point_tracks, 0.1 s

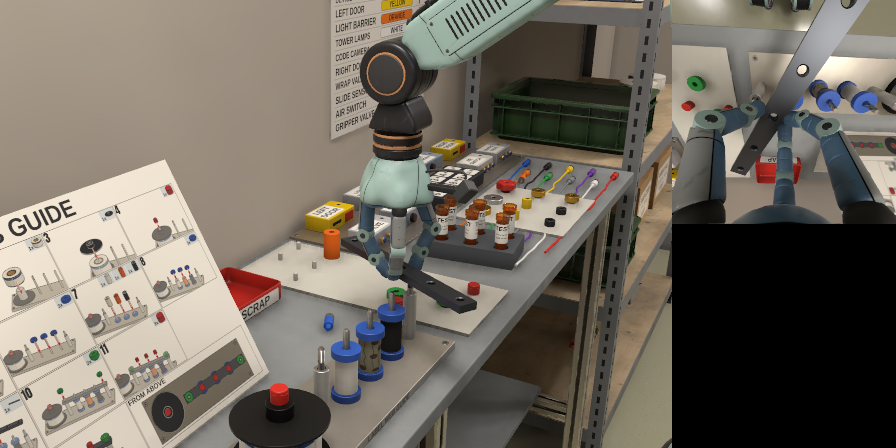R 74 56 1022, 0 94 34, -85 18 -50, 15, tips 0 -32 147, 5 5 146, -6 5 146. Base. Camera 543, 0 -94 -35
0: (395.5, 176.3, 0.981)
1: (404.2, 263.8, 1.031)
2: (381.7, 269.5, 1.013)
3: (0.000, -0.032, 0.147)
4: (0.005, 0.005, 0.146)
5: (-0.006, 0.005, 0.146)
base: (0.000, 0.000, 0.000)

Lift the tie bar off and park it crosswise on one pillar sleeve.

0: (403.3, 173.1, 0.994)
1: (405.8, 260.2, 1.041)
2: (396.0, 264.8, 1.027)
3: (0.000, -0.019, 0.142)
4: (-0.007, -0.004, 0.137)
5: (0.008, -0.005, 0.136)
